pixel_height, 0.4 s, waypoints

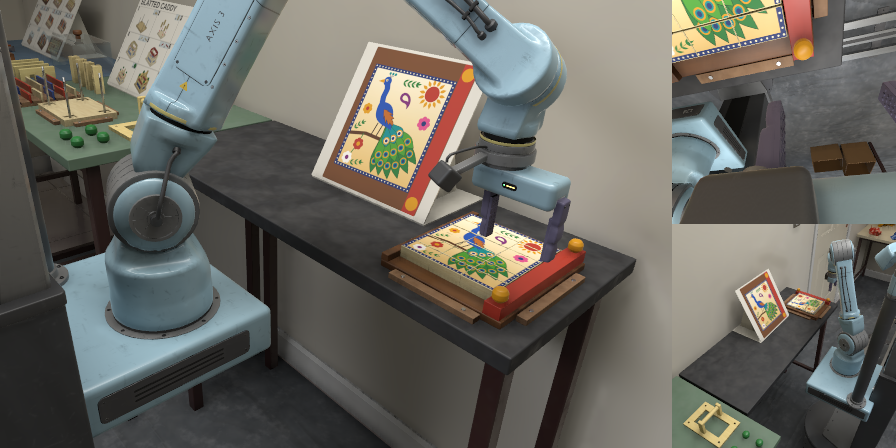R 209 309 629, 0 100 0, 69 0 -72, 72. Base. Camera 443, 2 45 90, 100 -4 0

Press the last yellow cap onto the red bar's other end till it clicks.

R473201167500500500500 B500500500
